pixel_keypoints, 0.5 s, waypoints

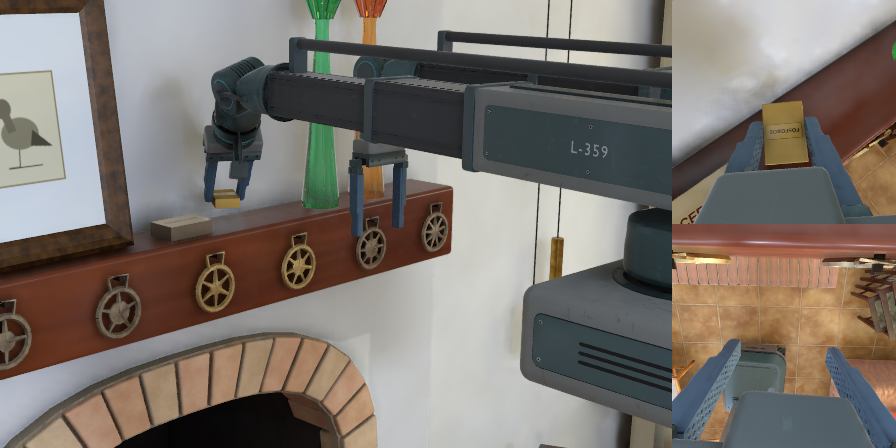R 66 0 1782, -1 97 22, 73 -14 66, 80. L -171 -48 1723, -18 60 78, 96 -6 26, 38. Camera 1601, 1 -97 -22

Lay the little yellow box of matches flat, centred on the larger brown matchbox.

R542388500518506500562492500 L364384459375459462339462462
